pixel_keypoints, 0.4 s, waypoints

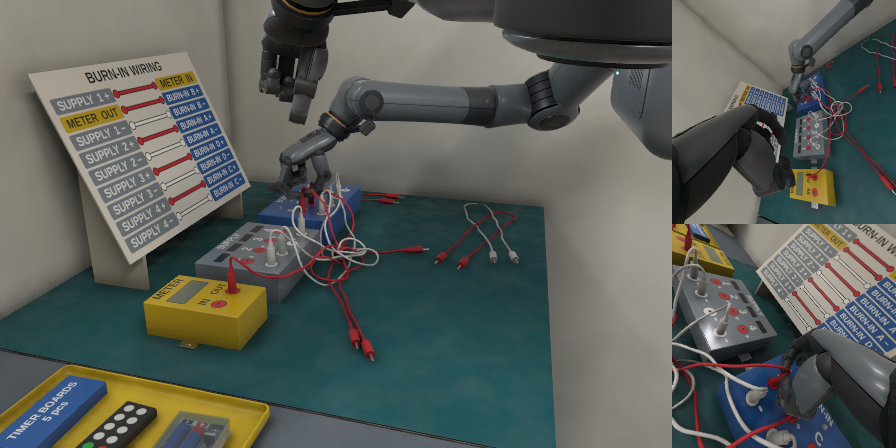R -67 -47 1130, -6 94 33, -97 2 -23, 0, tips 17 36 105, 25 55 107, 6 45 63, -14 43 57. L -50 -124 705, -16 90 40, 21 42 -88, 7, tips 17 -30 108, 25 -63 109, 6 -44 75, -13 -40 66. Base. Camera 424, 0 -94 -35

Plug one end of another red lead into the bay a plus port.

R467371502472463503459464502t500496500i500503500m500500500r500500500 L468188505457350501452339507t500500500i500500500m500500500r500500500 B500500500
